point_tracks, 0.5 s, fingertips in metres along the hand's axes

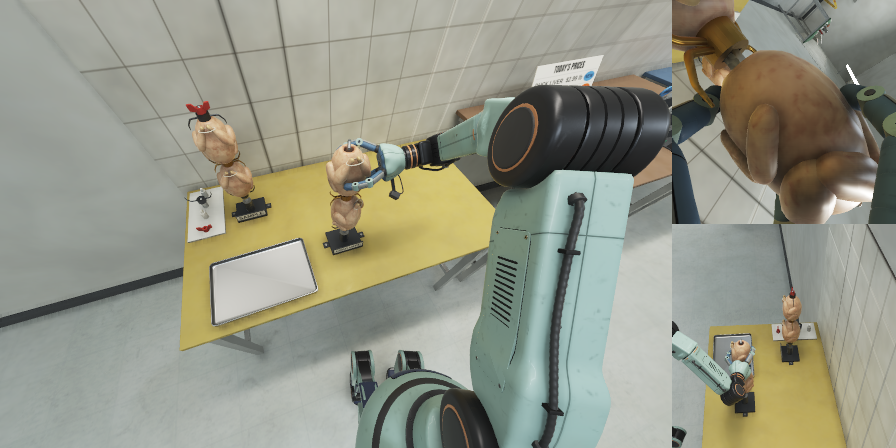R 27 -137 589, -97 21 8, -13 -22 -97, 99, tips 0 -60 147, 52 29 147, -45 27 147. Base. Head 0 56. Camera 754, 0 -56 -83
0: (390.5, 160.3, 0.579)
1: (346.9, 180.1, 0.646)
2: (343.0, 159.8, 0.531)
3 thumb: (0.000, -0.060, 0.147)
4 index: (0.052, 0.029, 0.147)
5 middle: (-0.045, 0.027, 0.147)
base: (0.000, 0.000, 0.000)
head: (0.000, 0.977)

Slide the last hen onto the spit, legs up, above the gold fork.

0: (389.5, 163.4, 0.588)
1: (346.2, 181.5, 0.648)
2: (343.1, 164.4, 0.547)
3 thumb: (0.002, -0.043, 0.146)
4 index: (0.018, 0.014, 0.142)
5 middle: (-0.022, 0.023, 0.143)
